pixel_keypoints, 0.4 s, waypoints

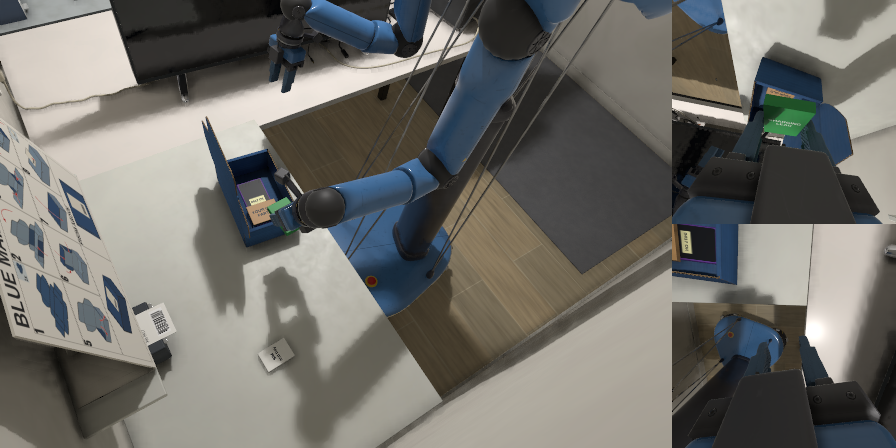R -156 -395 1286, -26 62 74, -68 -66 31, 42. L -114 -25 1066, -42 3 91, -80 46 -39, 53. Base. Camera 1877, 11 -51 -85

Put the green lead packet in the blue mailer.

R451231500450298500436280500 L433422602411434600434423591 B500500500
